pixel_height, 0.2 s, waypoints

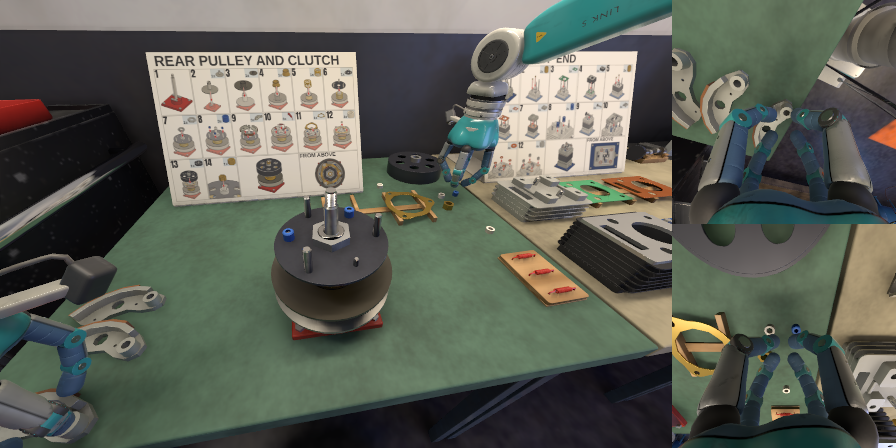R 263 223 443, 0 100 0, 81 0 -58, 18, tips 0 -16 123, 16 0 123, 0 15 123, -16 0 123. L -236 227 46, 1 100 -2, 98 -1 -21, 26, tips 0 19 123, 20 0 123, 0 -20 123, -19 0 123. Base. Head -9 38. Camera 271, 0 62 79, 100 0 0

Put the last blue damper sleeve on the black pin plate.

R460179039501499499499t500500500i499500500m500500500r501500500 L034414045500500500501t500500500i500500500m500500500r500500500 B500500500
